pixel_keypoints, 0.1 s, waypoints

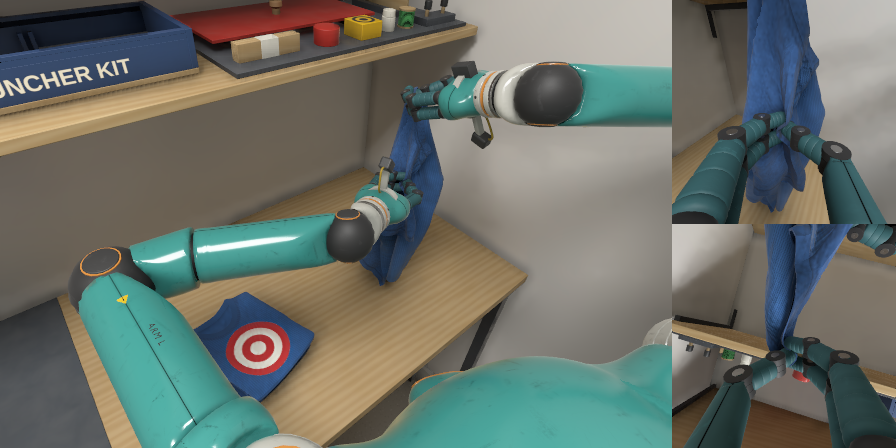R 135 -215 671, -48 -27 83, -77 59 -25, 0, tips 0 6 141, 12 8 144, -12 9 145. L 125 -74 747, 46 -39 80, 88 34 -34, 0, tips 0 5 146, 12 -5 147, -12 -6 147. Base. Camera 738, 3 -76 -65

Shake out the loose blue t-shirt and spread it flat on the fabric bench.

R635306497t500521485i500483491m500478488 L528471457555435468544431466t500468478i500524486m500525486 B500500500
